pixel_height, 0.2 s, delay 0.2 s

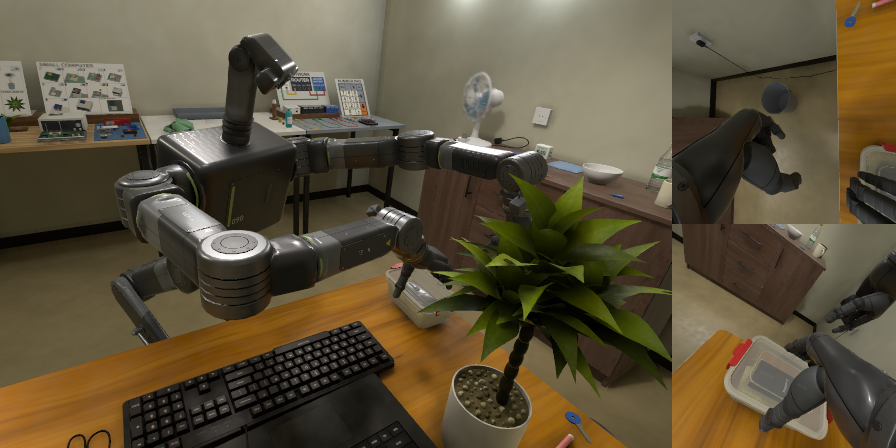R 215 470 681, 2 99 16, 88 -9 47, 96, tips 15 -14 122, 21 105 124, 3 100 126, -13 101 122, -28 93 108. L 384 420 691, -39 89 24, -82 -45 36, 38, tips 15 -10 124, 15 -83 126, 6 -44 75, -10 -40 66, -22 -39 60. Base. Camera 535, 2 43 90, 100 -6 0

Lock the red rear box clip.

R424291058500500499491t499531505i500492502m501484500r501496500l500498501 L496266115500500499499t500500500m500500500r500500500l500500500 B500500500
